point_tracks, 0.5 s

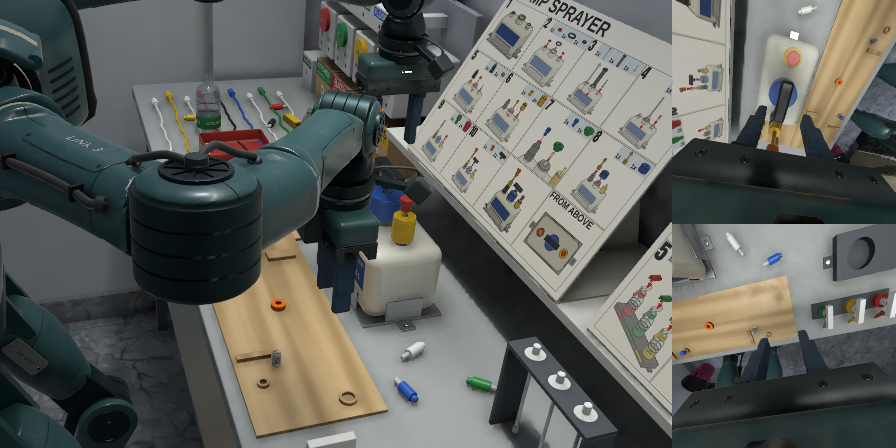R -3 76 869, -7 86 50, 35 49 -80, 40. L 81 -129 1093, -7 85 51, -94 12 -32, 48. Base. Camera 689, 7 -86 -50
0: (340.2, 197.8, 0.809)
1: (323.9, 274.7, 0.893)
2: (341.7, 303.6, 0.845)
10: (400.1, 55.3, 1.032)
11: (369.2, 136.8, 1.082)
12: (411.7, 133.1, 1.104)
base: (0.000, 0.000, 0.000)

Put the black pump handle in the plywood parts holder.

0: (340.0, 197.7, 0.809)
1: (324.0, 274.7, 0.893)
2: (341.7, 303.5, 0.845)
10: (398.3, 92.1, 1.059)
11: (368.4, 170.0, 1.109)
12: (409.9, 165.7, 1.131)
